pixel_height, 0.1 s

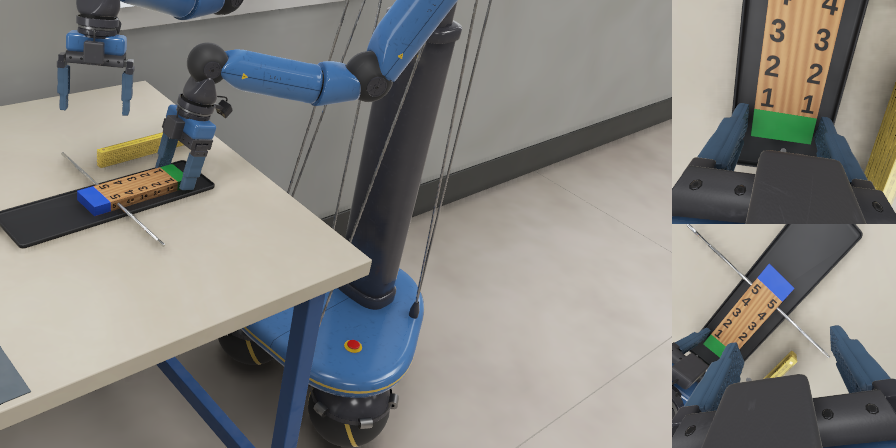R -324 670 1288, 3 97 -25, -99 0 -11, 94. L -184 813 1329, -19 97 -17, -68 0 73, 72. Camera 835, 9 55 83, 99 -15 0

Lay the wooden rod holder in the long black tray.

R094104165 L175172022500500500500
